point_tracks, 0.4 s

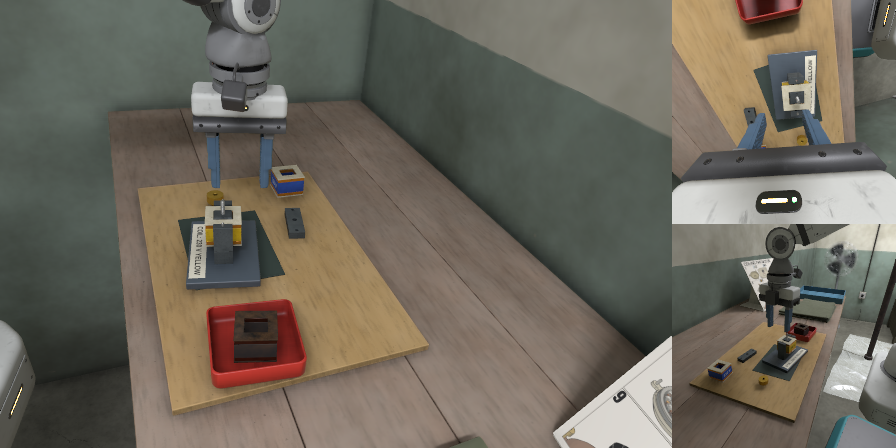R -128 -63 669, -10 82 56, -98 1 -21, 52. Camera 1305, 10 -82 -56
0: (239.0, 88.5, 0.602)
1: (266.2, 176.1, 0.677)
2: (211.5, 175.9, 0.662)

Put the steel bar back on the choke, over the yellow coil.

0: (291.8, 105.7, 0.677)
1: (308.2, 182.9, 0.750)
2: (267.4, 183.1, 0.738)
